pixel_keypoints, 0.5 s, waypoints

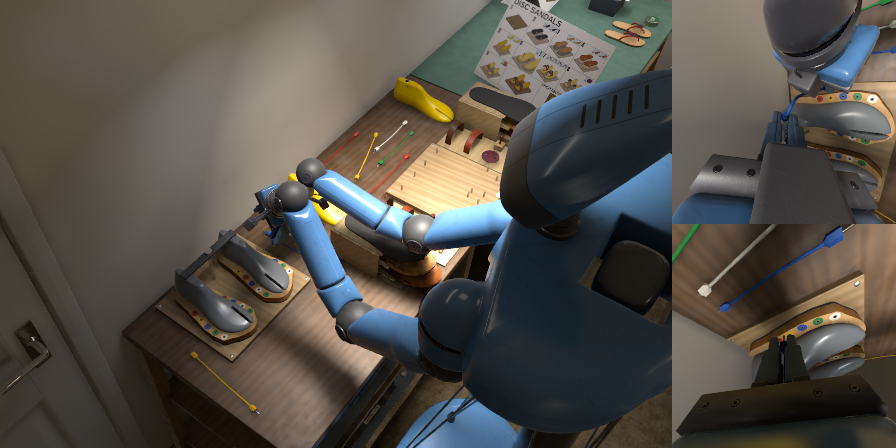R -160 37 1807, -43 75 51, 54 66 -52, 11. L -189 -30 1693, -40 14 91, 42 91 5, 11. Base. Camera 2285, 0 -67 -75

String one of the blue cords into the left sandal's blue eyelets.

R458469501437511504445528498 L440470500427486500424475500 B500500500
